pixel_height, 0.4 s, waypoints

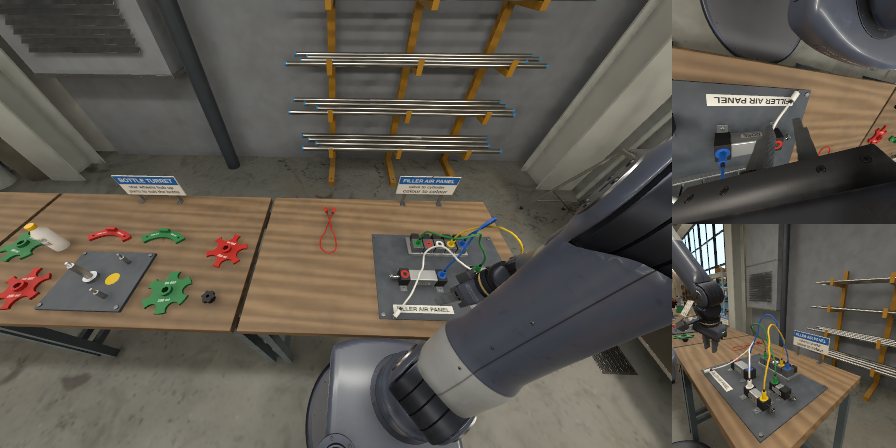R 297 605 240, -42 90 11, -83 -34 -44, 26. Base. Head 4 50. Camera 767, 0 76 64, 100 0 0

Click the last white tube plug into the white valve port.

R428299151509431492500 B500500500
